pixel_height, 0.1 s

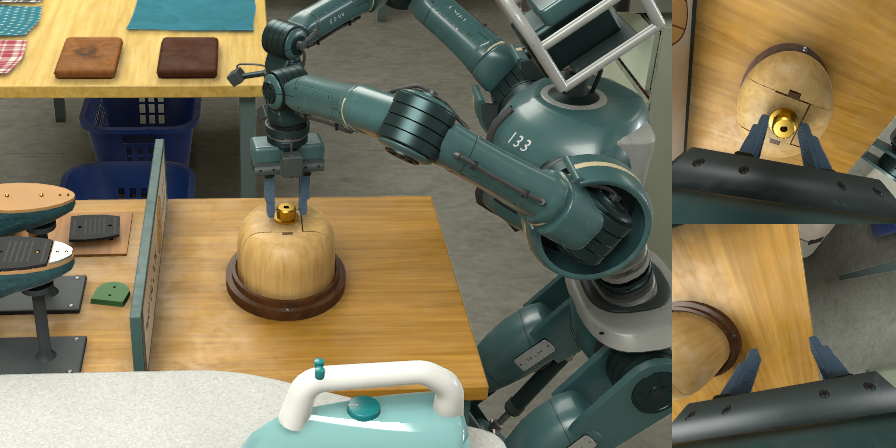R -69 906 1795, -1 100 0, -8 0 100, 69. L -54 896 1569, 0 100 0, 98 0 22, 41. Base. Camera 1039, 1 51 86, 100 -3 0

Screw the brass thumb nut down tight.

R282149133 L286206143500500500460 B500500500
